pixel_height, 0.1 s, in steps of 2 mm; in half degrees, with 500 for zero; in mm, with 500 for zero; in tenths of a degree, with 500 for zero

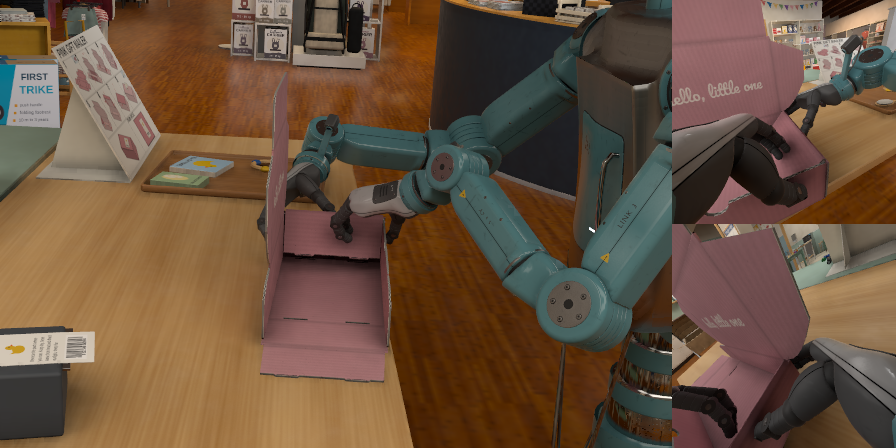R -22 469 1435, 39 42 -82, -92 25 -31, 86, tips 14 -3 125, 21 97 126, 4 99 125. L 77 464 1393, -6 82 57, 100 9 -3, 48, tips 15 -12 125, 21 -76 125, 4 -75 125. Base. Camera 1310, 2 31 95, 100 -6 0

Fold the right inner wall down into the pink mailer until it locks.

R306226420499505500484t501503501i500497501m500498500 L366235419500503485496t500496500i500500500m500500500 B500500500
